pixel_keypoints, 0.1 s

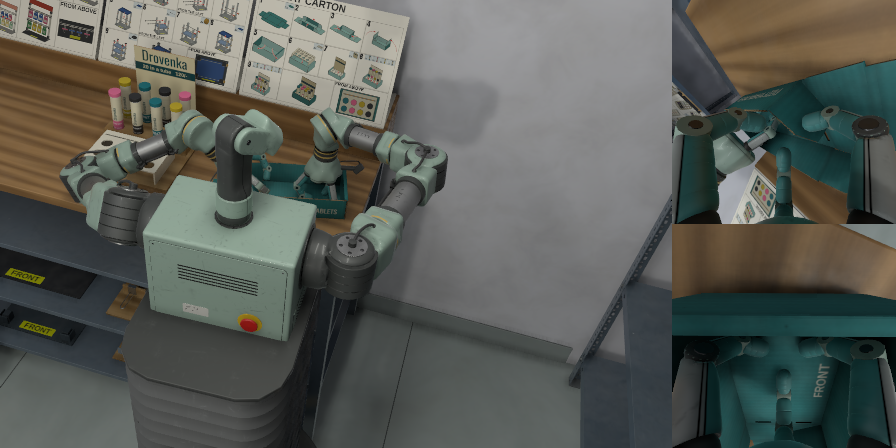R -43 -62 1880, -11 72 68, -47 57 -68, 37, tips 0 -26 133, 23 13 132, -23 13 133. L -183 -89 1800, 63 56 55, -78 48 41, 44, tips 0 30 133, 26 -15 132, -26 -15 133. Base. Camera 1232, 11 -73 -68

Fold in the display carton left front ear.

R487414503488458504477477502t500498501i502503504m497502503 L407401505431452504448436506t500500500i499501500m500500500 B500500500
